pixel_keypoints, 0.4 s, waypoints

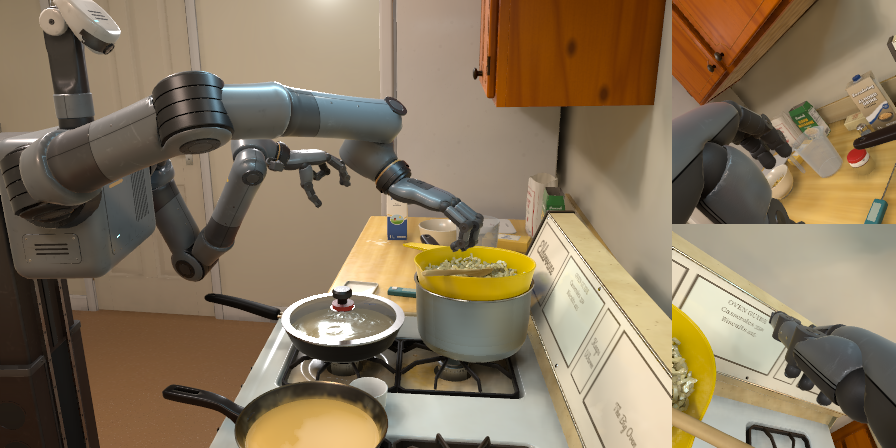R 184 43 997, 21 97 12, 82 -11 -56, 0, tips 66 95 79, 27 81 105, 6 85 111, -16 79 106. L -13 -77 1364, 45 77 46, -75 60 -28, 65, tips 17 -6 124, 27 -87 124, 6 -88 125, -13 -40 67. Base. Camera 1507, -3 -96 -28

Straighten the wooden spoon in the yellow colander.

R596432504604536505615535505t501499500i500500500m500500500r500500500 L469385499481464500506434499t500500500i500500501m500501500r500500500 B500500500
